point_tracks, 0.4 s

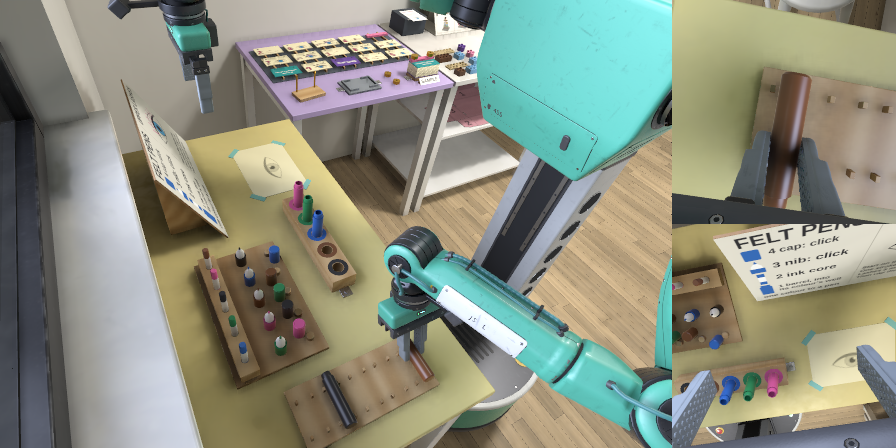R -249 -243 742, -8 68 72, -46 -67 58, 110. L 138 228 749, 8 87 49, -88 29 -37, 22. Base. Camera 733, 8 -69 -72
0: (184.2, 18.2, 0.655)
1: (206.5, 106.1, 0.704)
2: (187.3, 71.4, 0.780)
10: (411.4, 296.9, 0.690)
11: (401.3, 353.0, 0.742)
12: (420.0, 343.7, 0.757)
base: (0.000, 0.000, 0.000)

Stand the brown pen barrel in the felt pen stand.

0: (184.3, 18.1, 0.655)
1: (206.7, 106.0, 0.704)
2: (187.4, 71.3, 0.780)
10: (412.7, 283.9, 0.665)
11: (395.1, 329.7, 0.739)
12: (403.5, 324.9, 0.748)
